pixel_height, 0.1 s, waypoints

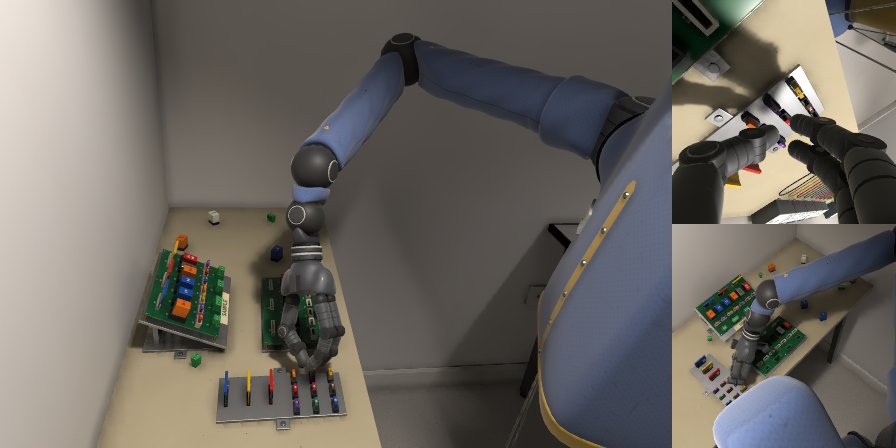R 1 683 746, 10 82 -56, 82 -39 -42, 9, tips 0 -16 177, 15 15 178, -15 15 178. Base. Camera 748, 3 47 88, 100 -7 0

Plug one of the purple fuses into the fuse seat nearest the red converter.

R309363047500500500499t500500500i500500500m500500500 B500500500
